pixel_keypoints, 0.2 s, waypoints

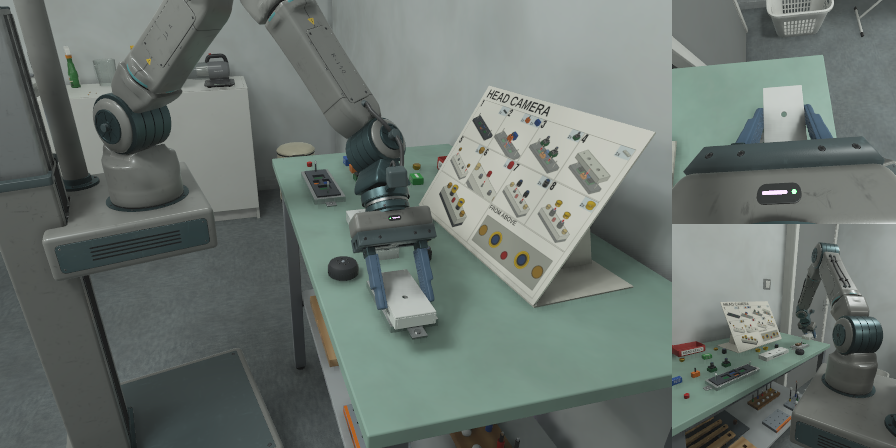R 94 100 651, 16 96 -25, -97 11 -19, 56. Base. Camera 444, -2 -90 -43

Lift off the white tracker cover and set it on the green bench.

R549524456590650452542662454 B500500500
